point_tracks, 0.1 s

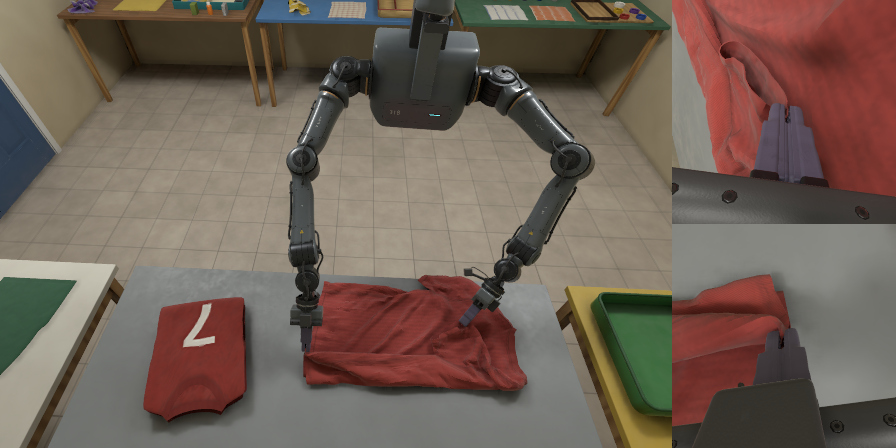R -91 372 1132, -3 99 10, -100 -4 4, 3. L 414 311 1193, -57 80 20, 47 11 88, 3. Base. Camera 1937, 0 -65 -76
0: (306.1, 306.9, 1.120)
1: (308.9, 345.4, 1.131)
2: (301.5, 345.1, 1.132)
10: (488.1, 291.3, 1.169)
11: (464.5, 319.4, 1.203)
12: (463.3, 320.2, 1.184)
base: (0.000, 0.000, 0.000)

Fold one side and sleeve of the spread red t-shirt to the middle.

0: (307.0, 308.0, 1.122)
1: (310.1, 346.4, 1.134)
2: (301.9, 346.0, 1.135)
10: (487.8, 292.0, 1.170)
11: (464.1, 320.1, 1.203)
12: (463.1, 320.9, 1.185)
base: (0.000, 0.000, 0.001)
